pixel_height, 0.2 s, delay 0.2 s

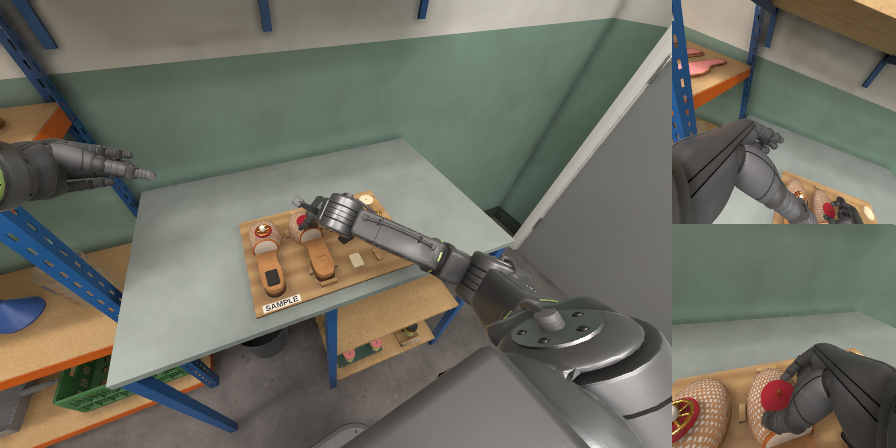R -79 492 482, -59 80 14, 25 1 97, 27, tips 13 12 105, 13 65 105, 5 37 58, -8 35 51, -18 34 46. L -268 204 300, 62 54 56, 74 -18 -65, 81, tips 13 10 103, 18 -89 104, 3 -89 105, -11 -90 102, -24 -88 86. Camera 562, 0 73 69, 100 0 0

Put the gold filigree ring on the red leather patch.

R304218070500500500506t500496500i500504500m500500504r500499503l500499502 L133165359
